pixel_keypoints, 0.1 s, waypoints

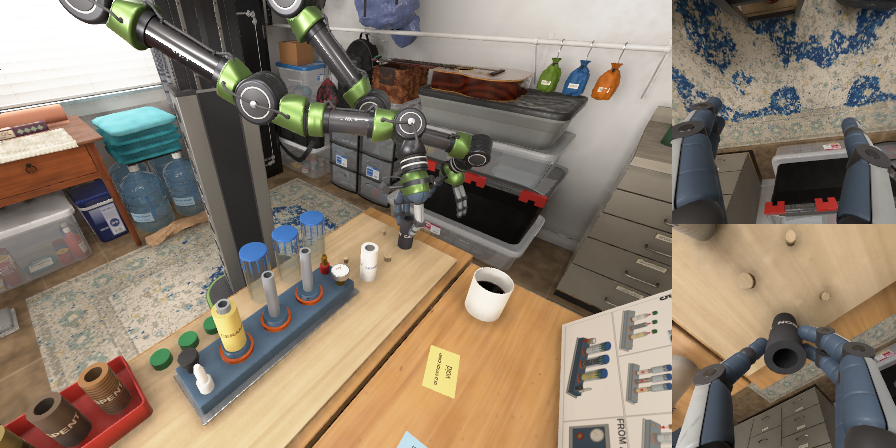R 184 2 782, 1 81 59, -23 -57 79, 32, tips 0 -25 146, 12 24 147, -12 24 147. L 393 -76 1107, 1 81 59, -55 -49 68, 126, tips 0 75 145, 12 -74 147, -12 -74 147. Base. Camera 1383, -1 -81 -59

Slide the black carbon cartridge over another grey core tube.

R577438499574507507567494492t500505498i500498499m500497498 L614422500592455500624481500 B500500500
